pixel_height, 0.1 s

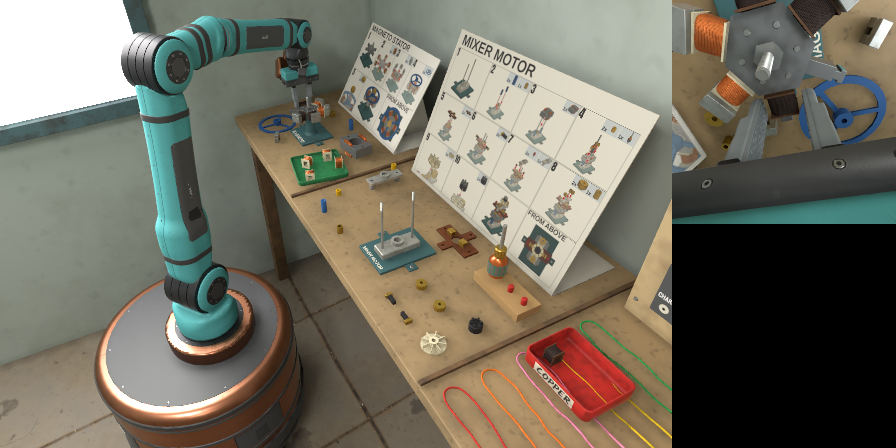R -156 704 1522, 0 100 0, -91 0 -41, 35. Camera 802, -4 63 78, 100 7 0

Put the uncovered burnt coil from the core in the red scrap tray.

R302102096500500500500
